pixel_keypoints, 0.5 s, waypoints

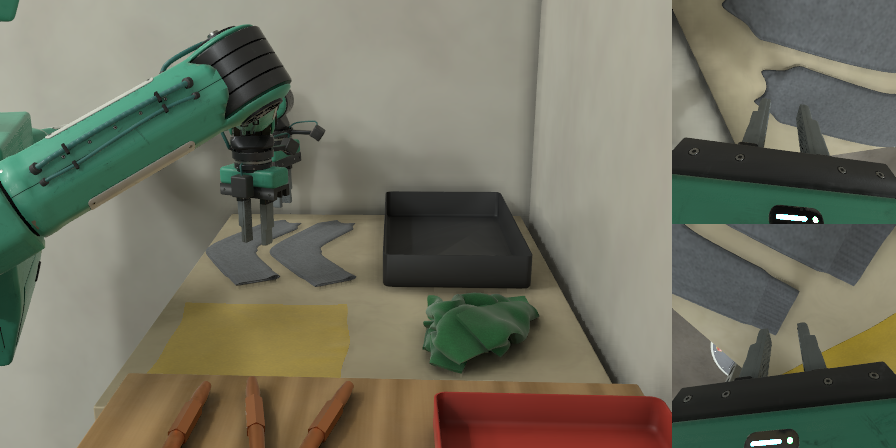R -136 21 1387, 2 96 27, 87 12 -48, 30. L -115 -52 1716, 6 96 28, -44 27 -85, 30. Base. Camera 1290, -1 -96 -28

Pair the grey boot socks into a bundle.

R413463523412555530421567516 L443408506440494507451486507 B500500500
